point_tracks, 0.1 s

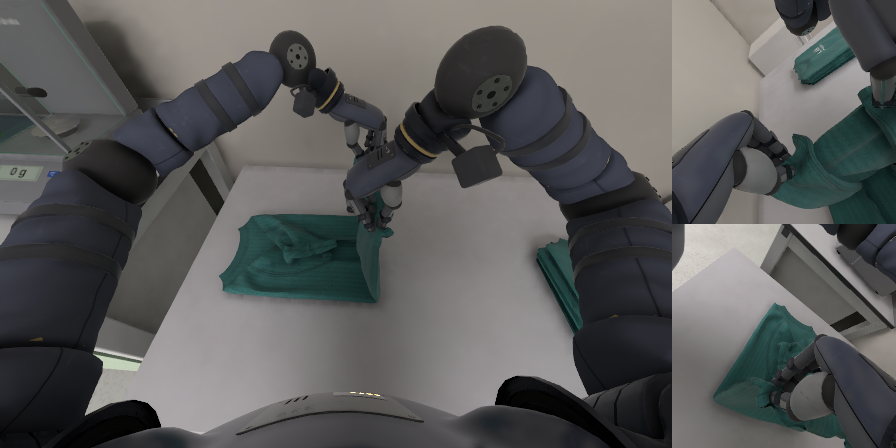R 62 -3 372, 17 62 76, -98 3 19, 1, tips 15 35 125, 22 50 126, 4 51 126, -12 48 122, -28 49 109. L 69 -138 480, 17 61 77, -98 12 13, 0, tips 13 -39 124, 16 -55 126, 2 -52 126, -13 -47 121, -27 -49 109. Base. Head -3 52. Camera 546, 0 -62 -78
0: (368.6, 160.7, 0.281)
1: (378.9, 220.9, 0.370)
2: (366.3, 221.3, 0.374)
3: (0.015, 0.035, 0.125)
4: (0.022, 0.050, 0.126)
5: (0.004, 0.051, 0.126)
6: (-0.012, 0.048, 0.122)
7: (-0.028, 0.049, 0.109)
10: (362.8, 100.9, 0.388)
11: (362.5, 159.4, 0.481)
12: (371.8, 158.0, 0.479)
13: (0.013, -0.039, 0.124)
14: (0.016, -0.055, 0.126)
15: (0.002, -0.052, 0.126)
16: (-0.013, -0.047, 0.121)
17: (-0.027, -0.049, 0.109)
base: (0.000, 0.000, 0.000)
head: (-0.051, 0.900)

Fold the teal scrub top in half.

0: (368.6, 160.6, 0.280)
1: (378.7, 220.9, 0.370)
2: (366.5, 221.2, 0.374)
3: (0.019, 0.070, 0.107)
4: (0.018, 0.030, 0.115)
5: (0.005, 0.041, 0.120)
6: (-0.012, 0.047, 0.122)
10: (362.8, 100.8, 0.388)
11: (362.4, 159.4, 0.482)
12: (371.8, 157.9, 0.479)
13: (0.019, -0.072, 0.108)
14: (0.020, -0.035, 0.117)
15: (0.005, -0.041, 0.121)
17: (-0.027, -0.050, 0.109)
head: (-0.052, 0.900)
